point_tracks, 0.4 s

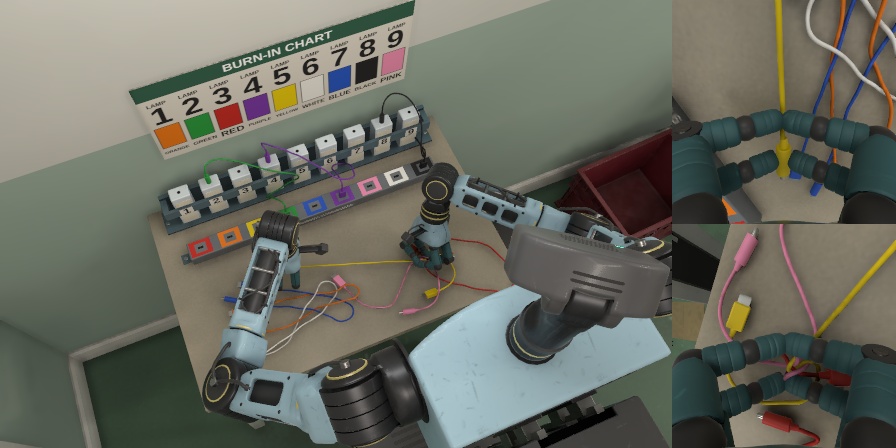R 200 95 1386, -7 81 58, -67 -47 58, 0, tips 19 -4 109, 19 6 110, -19 7 110, -19 -5 110. L -106 102 1359, 1 41 91, 4 91 -41, 0, tips 19 5 108, 19 -7 109, -19 -11 108, -19 11 108. Base. Camera 2125, -1 -41 -91
0: (431.5, 221.5, 1.316)
1: (426.2, 266.8, 1.380)
2: (419.5, 262.4, 1.391)
3: (0.019, -0.004, 0.109)
4: (0.019, 0.006, 0.110)
5: (-0.019, 0.007, 0.110)
6: (-0.019, -0.005, 0.110)
10: (282.7, 248.6, 1.250)
11: (287.4, 273.0, 1.355)
12: (287.3, 264.6, 1.363)
13: (0.019, 0.005, 0.108)
14: (0.019, -0.007, 0.109)
15: (-0.019, -0.011, 0.108)
16: (-0.019, 0.011, 0.108)
base: (0.000, 0.000, 0.000)

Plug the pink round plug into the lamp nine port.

0: (437.8, 220.1, 1.316)
1: (432.2, 265.5, 1.379)
2: (425.5, 261.1, 1.391)
3: (0.019, 0.002, 0.104)
4: (0.019, -0.005, 0.101)
5: (-0.019, -0.004, 0.101)
6: (-0.019, 0.004, 0.102)
10: (281.8, 248.6, 1.250)
11: (286.8, 273.0, 1.355)
12: (286.6, 264.6, 1.363)
13: (0.019, 0.002, 0.105)
14: (0.019, 0.000, 0.103)
15: (-0.019, -0.005, 0.104)
16: (-0.019, 0.005, 0.104)
